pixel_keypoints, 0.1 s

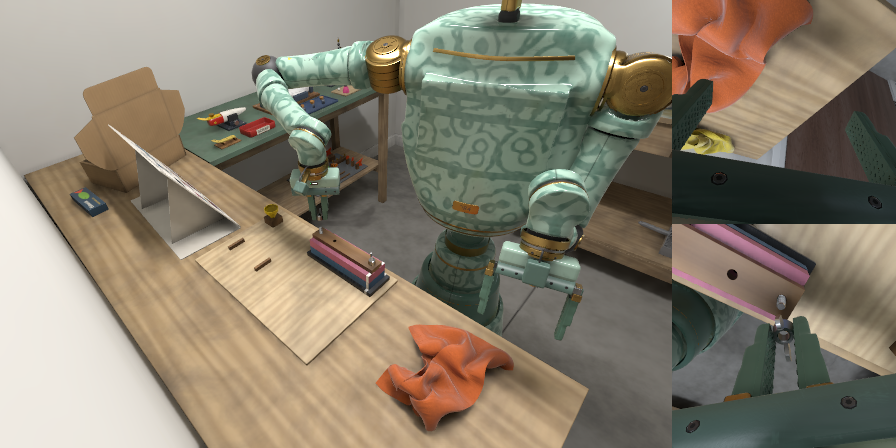R -41 -25 919, 7 77 63, -100 2 9, 17. L 312 160 623, -13 95 29, 87 25 -42, 110. Base. Camera 677, -7 -78 -62

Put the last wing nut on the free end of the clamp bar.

R478423499487484500480484498 L702541500 B500500500
